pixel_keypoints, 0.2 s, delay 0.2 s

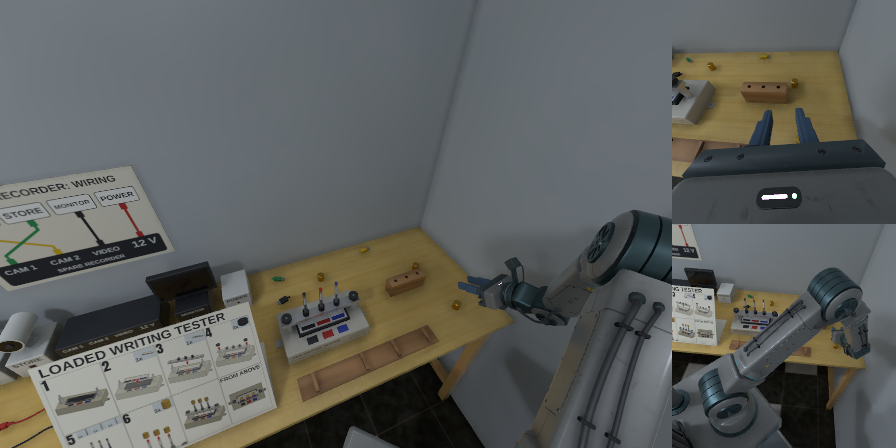R 393 176 820, -44 -4 90, 86 -32 40, 32. Base. Camera 1571, 0 -78 -63

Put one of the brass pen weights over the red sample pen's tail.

R662630569622612571636605563 B500500500
